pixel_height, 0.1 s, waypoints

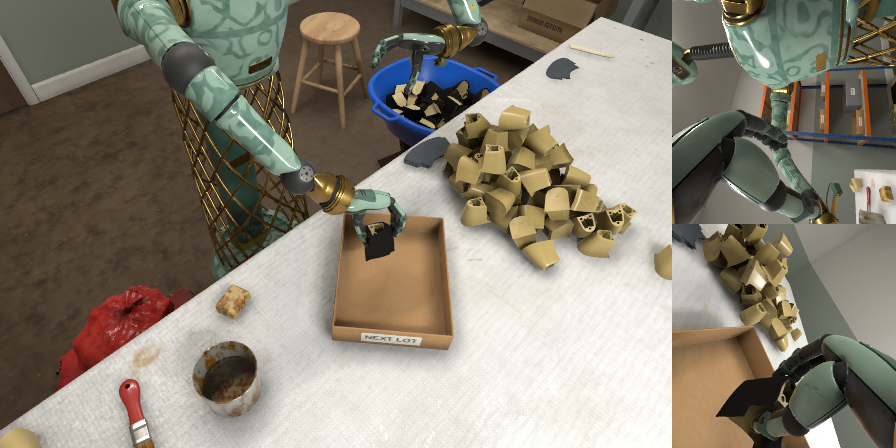R 87 610 501, 31 94 -16, 93 -27 24, 38, tips 12 6 104, 18 56 106, 3 56 105. L 110 467 776, -50 48 -72, 80 57 -18, 69, tips 12 2 104, 18 -80 106, 3 -80 105. Camera 716, 0 76 65, 100 0 0

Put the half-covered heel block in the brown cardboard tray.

R381234094502499499486t500508500i499494499m500497499 L391074250501500500500t500500500i500500500m500500500
